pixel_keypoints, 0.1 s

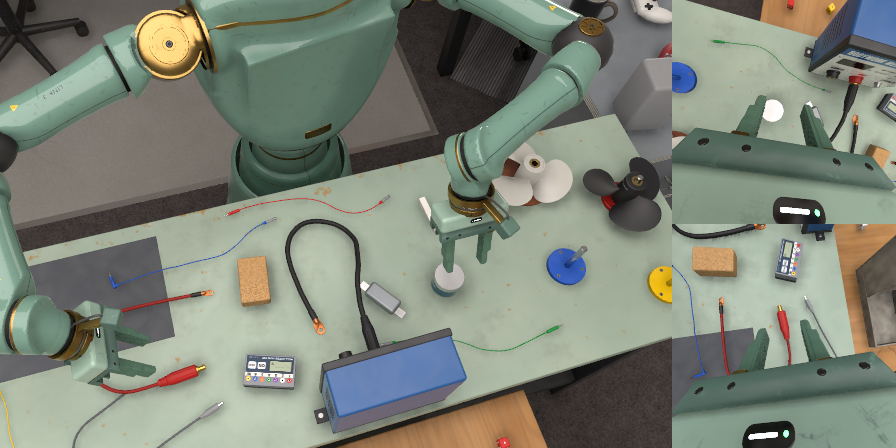R -305 207 982, 53 36 77, 33 75 -57, 45. L 215 59 1035, 7 75 66, -96 23 -16, 49. Camera 1129, 5 -44 -90

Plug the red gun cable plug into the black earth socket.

R254690527309685527317737530 L632469500608559500646544500
